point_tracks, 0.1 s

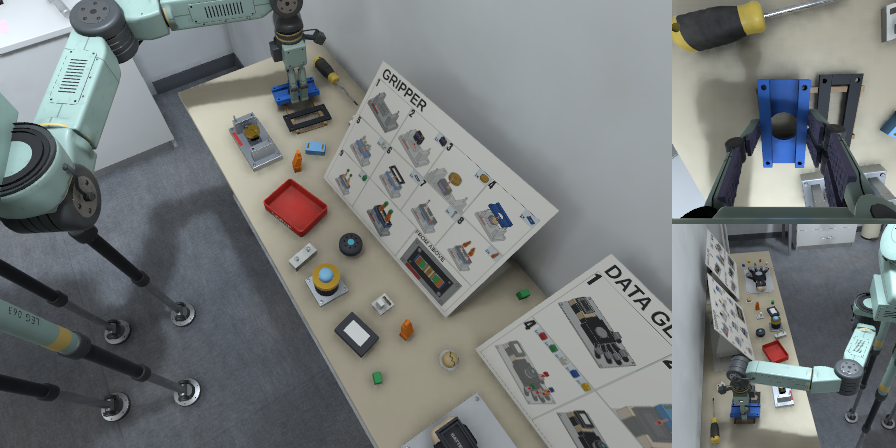R -106 -357 1045, 0 49 87, 35 82 -46, 55. Base. Camera 784, 0 -49 -87
0: (289.7, 45.7, 0.940)
1: (289.8, 76.7, 1.062)
2: (298.7, 95.8, 1.027)
base: (0.000, 0.000, 0.000)

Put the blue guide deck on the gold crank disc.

0: (279.7, 39.4, 0.895)
1: (284.8, 73.6, 1.015)
2: (286.2, 91.0, 0.984)
